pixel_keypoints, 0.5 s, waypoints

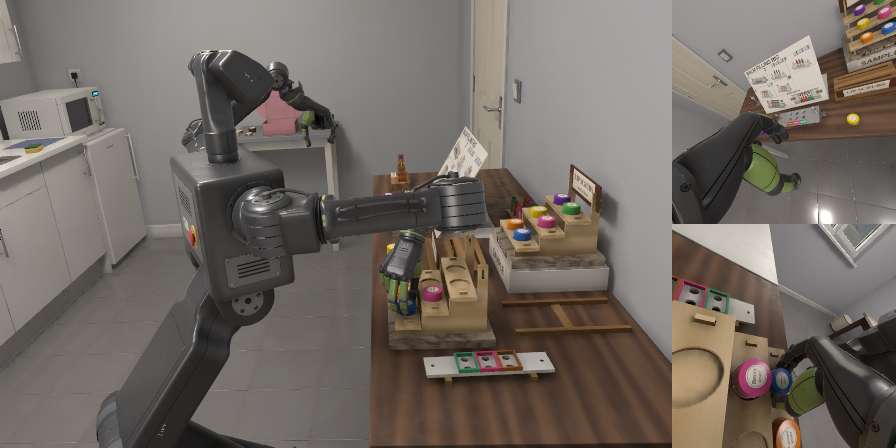R 155 175 1220, 5 93 36, -56 33 -76, 35, tips 15 19 124, 24 69 126, 6 69 125, -11 43 56, -22 42 51. L -48 -245 1633, 8 94 34, -90 21 -38, 56, tips 15 -12 124, 23 -82 126, 6 -82 125, -10 -40 66, -22 -39 60. Base. Camera 671, -7 -93 -35

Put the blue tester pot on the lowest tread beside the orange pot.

R569544500576609502562627498t500496500i500503500m500503500r500500500l500500500 L479313500471378500494372500t500500500i500500500m500500500r500500500l500500500 B500500500
